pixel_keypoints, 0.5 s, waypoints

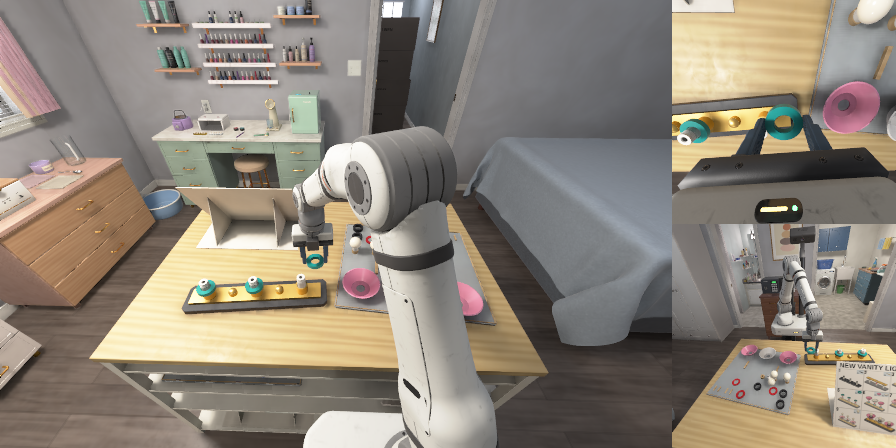R -64 105 758, 1 78 63, 100 -4 4, 53. Base. Camera 1514, 0 -78 -63

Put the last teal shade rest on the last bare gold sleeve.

R459508478452555480473553480 B500500500
